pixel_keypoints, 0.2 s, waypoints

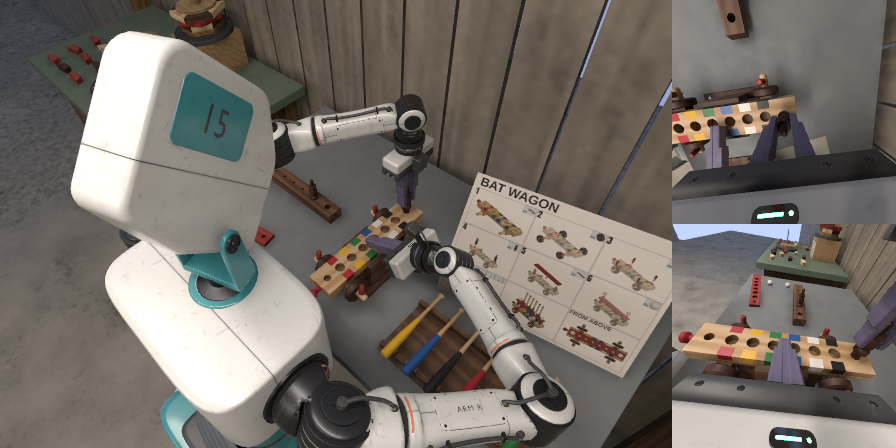R 88 44 1090, -56 -13 82, 72 -57 40, 0. L 178 -67 1130, 9 64 76, 72 -57 40, 23. Base. Camera 987, -9 -64 -76

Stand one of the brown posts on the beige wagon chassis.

R568540505531533504538523506 L570411508571460503566465511 B500500500
